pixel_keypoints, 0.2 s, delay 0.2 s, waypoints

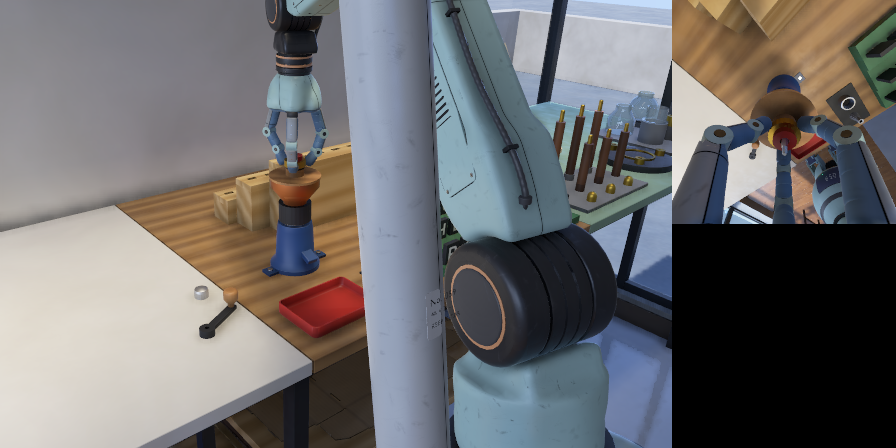R -72 -112 1065, -2 91 42, 85 24 -47, 35, tips 0 -25 147, 22 14 147, -22 12 148. Base. Camera 552, 3 -91 -42

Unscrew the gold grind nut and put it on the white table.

R458300500447405482468401519t500514495i484490492m515492492 B500500500
